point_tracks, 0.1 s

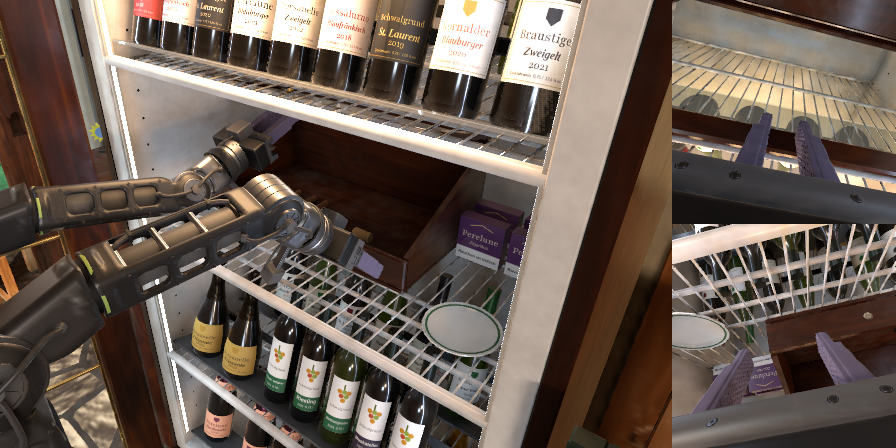R 32 62 866, 44 32 84, -79 -32 53, 75. L -94 -216 987, 59 -63 50, -79 -32 53, 30. Camera 1808, 1 -87 -50
0: (321.1, 238.6, 0.765)
1: (376.9, 269.7, 0.841)
2: (331.8, 249.7, 0.892)
10: (243.9, 146.0, 0.927)
11: (276.9, 108.9, 1.000)
12: (295.8, 114.1, 0.974)

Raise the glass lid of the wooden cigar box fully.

0: (321.2, 238.9, 0.765)
1: (376.9, 270.0, 0.841)
2: (331.8, 250.0, 0.891)
10: (244.9, 141.9, 0.925)
11: (277.8, 104.7, 0.997)
12: (296.7, 109.7, 0.971)
